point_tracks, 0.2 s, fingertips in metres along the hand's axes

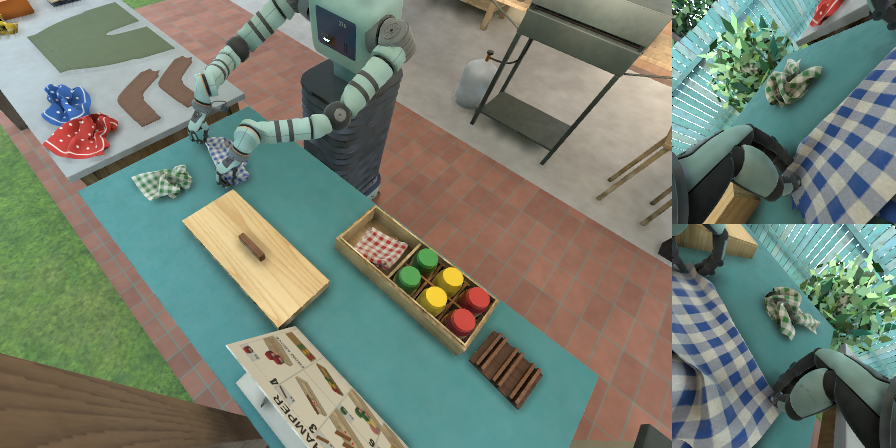R -494 -313 1176, 0 49 87, -68 64 -36, 0, tips 13 35 102, 17 47 104, 3 48 104. L -371 -150 1095, -7 55 83, 84 -42 35, 13, tips 13 -27 104, 17 -53 105, 3 -53 105. Base. Camera 1646, 7 -55 -83
0: (190.1, 113.9, 1.072)
1: (205.2, 137.8, 1.180)
2: (200.8, 140.7, 1.173)
3 thumb: (0.013, 0.035, 0.102)
4 index: (0.017, 0.047, 0.104)
5 middle: (0.003, 0.048, 0.104)
10: (220.6, 154.9, 0.995)
11: (233.1, 178.3, 1.101)
12: (224.0, 181.9, 1.089)
13 thumb: (0.013, -0.027, 0.104)
14 index: (0.017, -0.053, 0.105)
15 middle: (0.003, -0.053, 0.105)
base: (0.000, 0.000, 0.000)

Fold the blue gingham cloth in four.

0: (190.0, 113.9, 1.071)
1: (205.2, 137.8, 1.180)
2: (200.7, 140.8, 1.172)
3 thumb: (0.014, 0.040, 0.101)
4 index: (0.017, 0.043, 0.103)
5 middle: (0.003, 0.046, 0.103)
10: (221.4, 155.1, 0.998)
11: (233.2, 178.7, 1.102)
12: (225.2, 181.8, 1.092)
13 thumb: (0.013, -0.029, 0.104)
14 index: (0.017, -0.049, 0.105)
15 middle: (0.003, -0.049, 0.105)
